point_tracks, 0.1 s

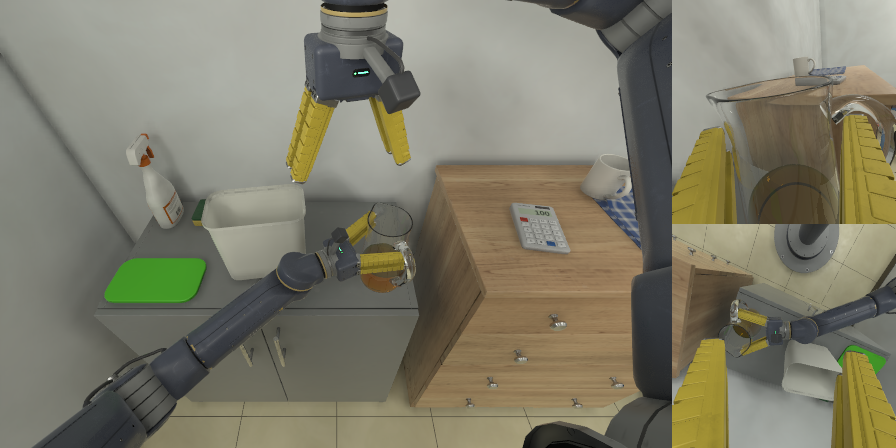R 17 -78 412, 0 71 71, -95 21 -21, 110. L 127 31 724, 91 -34 25, 42 67 -61, 110. Camera 1487, 0 -71 -71
0: (350.8, 70.7, 0.327)
1: (391.7, 157.1, 0.426)
2: (300.1, 173.7, 0.399)
10: (343.1, 255.1, 0.694)
11: (404.2, 256.6, 0.684)
12: (375.0, 218.2, 0.764)

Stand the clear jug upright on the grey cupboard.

0: (350.7, 70.7, 0.327)
1: (391.7, 157.1, 0.426)
2: (300.0, 173.7, 0.399)
10: (344.3, 254.1, 0.693)
11: (405.3, 255.3, 0.687)
12: (375.3, 218.1, 0.767)
